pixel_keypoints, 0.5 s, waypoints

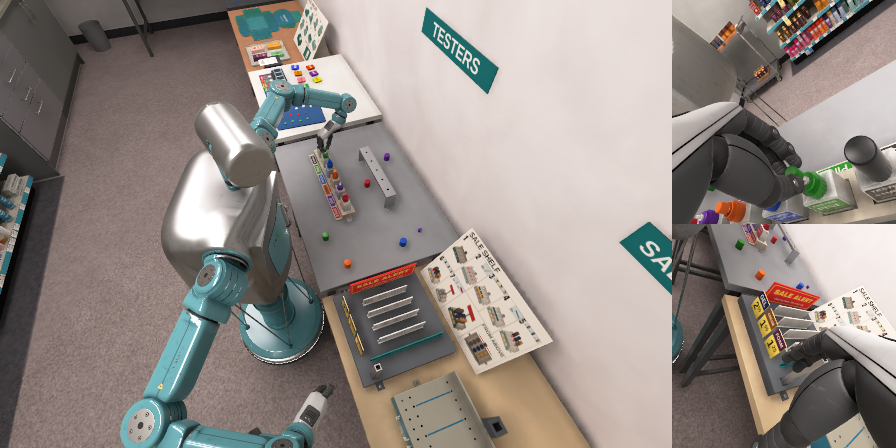R -55 478 797, 2 56 83, 54 -70 47, 96, tips 15 -12 123, 24 105 124, 4 106 125. L -48 -349 1429, -2 60 80, 78 -49 39, 6, tips 15 -36 124, 24 -58 126, 6 -57 125. Base. Camera 1114, -2 -56 -83

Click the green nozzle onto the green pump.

R474772500464812500490745500t500500500i499500500m500500500 L488353502490386500487387504t503484494i498510496m499507497 B500500500
